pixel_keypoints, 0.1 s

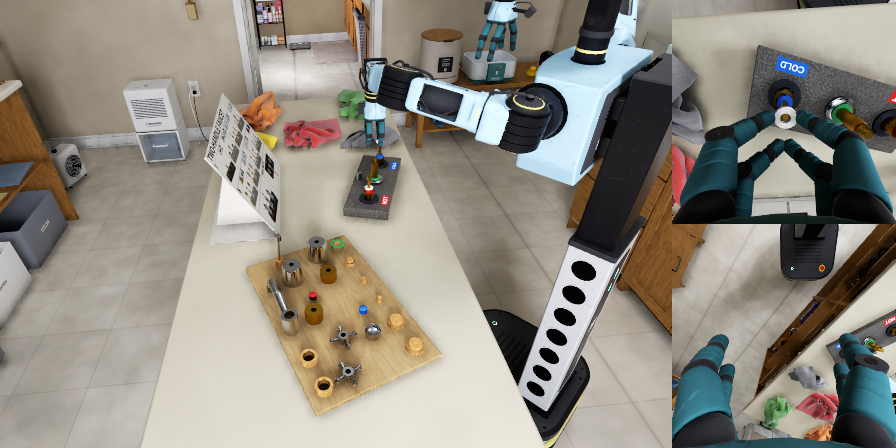R 466 -507 1295, 4 80 60, -70 45 -55, 112, tips 19 -66 131, 19 66 131, -19 66 131, -19 -66 131. L 121 -267 1408, 4 80 60, 3 60 -80, 19, tips 19 19 131, 19 -16 131, -19 -5 131, -19 6 131. Base. Camera 767, -4 -80 -61

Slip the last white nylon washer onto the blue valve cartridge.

R665173500669232500646248500 L537321502537378506536372498t500495499i500509497m500509496r500492496 B500500500
